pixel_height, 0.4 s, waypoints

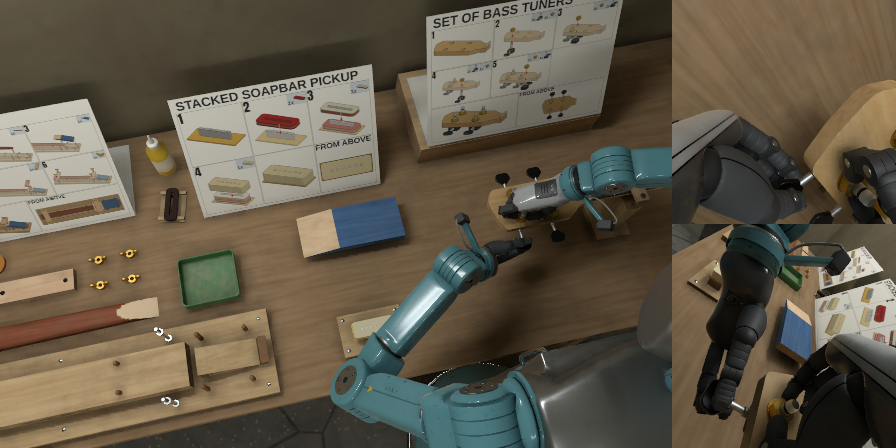R 373 1121 451, -1 100 0, -100 -1 5, 7, tips 18 31 106, 18 62 108, 6 43 68. L 382 1141 402, 93 7 37, 9 -100 -4, 0, tips 16 -39 124, 25 -55 125, 6 -54 125. Base. Camera 1273, 0 93 36, 100 0 0

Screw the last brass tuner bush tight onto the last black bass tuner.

R520217150500583500493t500509496i502488495m500501498 L523242132500500500501t500487496i497510496m500505498 B500500500
